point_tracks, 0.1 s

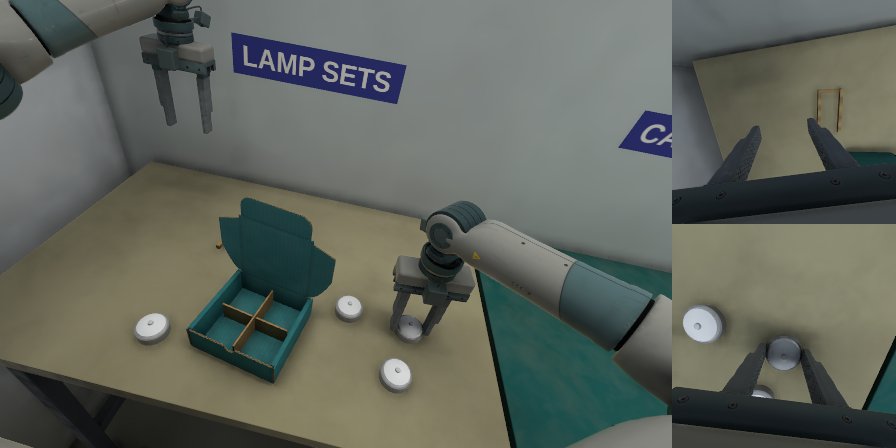R 151 204 670, -13 77 63, 99 16 1, 56. L -328 -226 742, -13 76 63, 97 22 -7, 74. Camera 585, 13 -76 -63
0: (427.5, 285.3, 0.595)
1: (390.9, 320.9, 0.670)
2: (428.1, 326.9, 0.671)
10: (179.4, 64.7, 0.666)
11: (208.2, 126.2, 0.738)
12: (168.4, 117.7, 0.745)

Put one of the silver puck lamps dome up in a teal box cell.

0: (430.2, 273.9, 0.559)
1: (392.3, 312.6, 0.636)
2: (430.9, 321.1, 0.631)
10: (177.9, 71.5, 0.637)
11: (204.5, 136.9, 0.700)
12: (170.4, 124.0, 0.724)
